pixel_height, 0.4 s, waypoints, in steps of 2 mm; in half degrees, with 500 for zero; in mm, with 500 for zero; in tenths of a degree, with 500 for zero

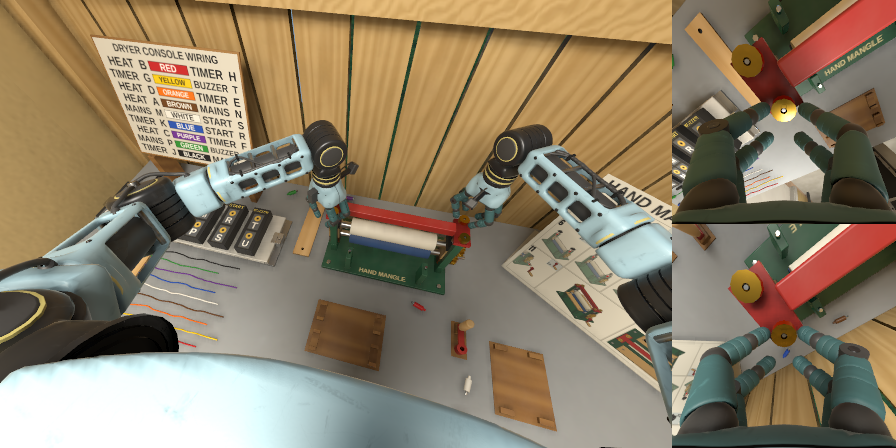R 342 531 375, 0 100 -1, -66 0 75, 27, tips 18 -22 131, 19 22 131, -19 18 130, -19 -18 130. L -20 529 375, 0 100 0, 66 0 -75, 28, tips 19 22 131, 19 -22 131, -19 -19 130, -19 19 130. Base. Camera 1548, 0 84 55, 100 0 0

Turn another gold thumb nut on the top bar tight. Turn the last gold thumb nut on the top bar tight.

R463212509501417500480t500506499i500491498m500494499r500506499 L332216509500418500493t500498500i500503500m500502500r500498500 B500500500
